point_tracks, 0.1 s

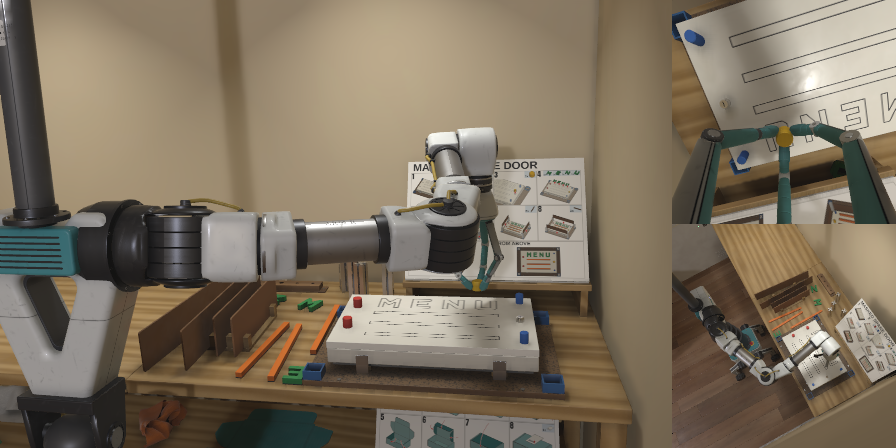R 300 127 1368, 6 97 25, -52 -19 83, 16, tips 0 -14 198, 13 8 199, -13 8 198. Base. Camera 609, -6 -97 -25
0: (476.5, 228.4, 1.338)
1: (482.9, 285.3, 1.353)
2: (470.7, 280.8, 1.383)
3: (0.000, -0.014, 0.198)
4: (0.013, 0.008, 0.199)
5: (-0.013, 0.008, 0.198)
base: (0.000, 0.000, 0.000)

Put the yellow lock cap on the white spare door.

0: (502.2, 237.4, 1.294)
1: (505.9, 295.2, 1.314)
2: (498.1, 292.3, 1.333)
3: (0.000, 0.003, 0.192)
4: (-0.012, -0.007, 0.187)
5: (0.012, -0.006, 0.187)
